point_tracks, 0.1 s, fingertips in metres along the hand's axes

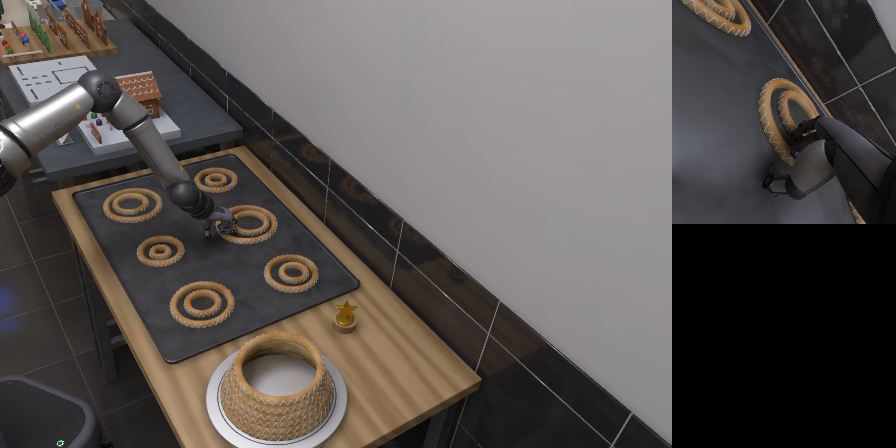R -305 31 1624, -8 80 60, 82 -28 49, 14, tips 14 21 91, 14 58 91, 6 36 62, -8 34 55. Base. Camera 1022, 9 -80 -60
0: (218.1, 197.4, 1.553)
1: (213.5, 236.7, 1.616)
2: (225.3, 232.9, 1.633)
3 thumb: (0.014, 0.021, 0.091)
4 index: (0.014, 0.058, 0.091)
5 middle: (0.006, 0.036, 0.062)
6 ring: (-0.008, 0.034, 0.055)
base: (0.000, 0.000, 0.000)

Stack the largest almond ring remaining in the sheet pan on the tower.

0: (218.1, 197.7, 1.554)
1: (214.6, 236.6, 1.618)
2: (224.1, 233.6, 1.632)
3 thumb: (0.015, 0.026, 0.091)
4 index: (0.015, 0.054, 0.092)
5 middle: (0.006, 0.036, 0.061)
